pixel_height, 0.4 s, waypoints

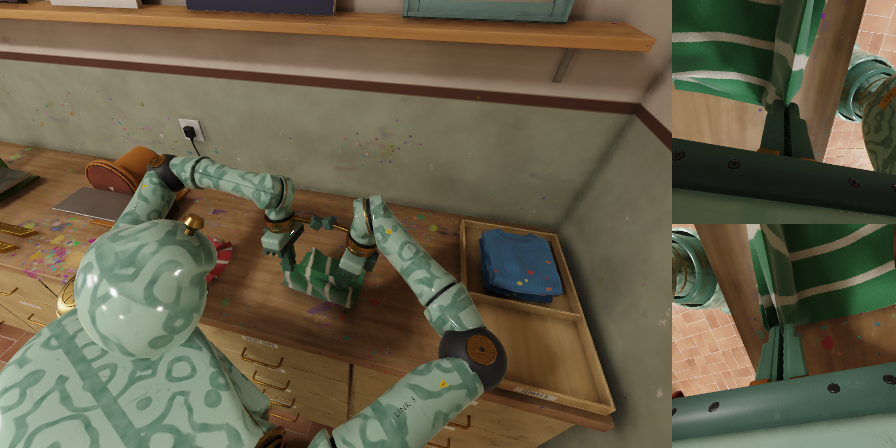R 17 608 452, -23 97 -2, 34 10 94, 3. L -122 610 503, 7 99 -15, -38 -11 -92, 4. Base. Camera 738, -1 68 73, 100 1 0

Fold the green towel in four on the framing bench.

R353269119501504499498 L299255118500503500496 B500500500
